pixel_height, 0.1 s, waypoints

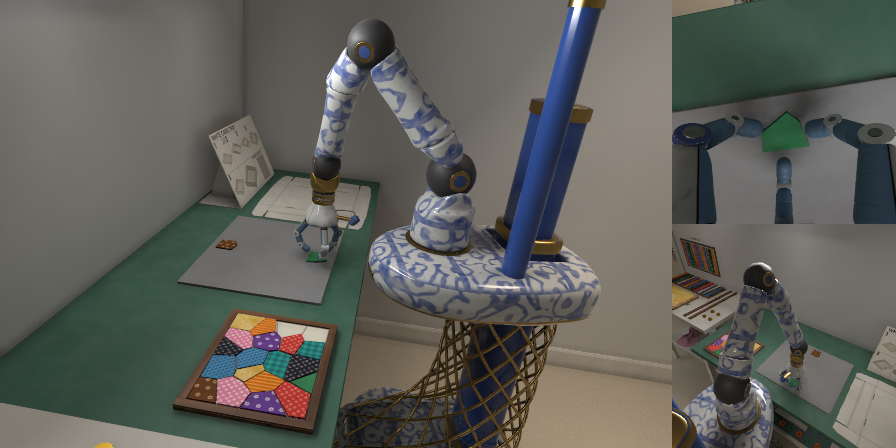R 1 568 1109, -1 100 -2, -74 -2 -68, 50, tips 0 -34 134, 28 17 134, -29 17 134. Base. Camera 594, 3 40 92, 100 -9 0

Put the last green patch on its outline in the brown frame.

R318252024500501500499t500501500i500500500m500500500 B501500500
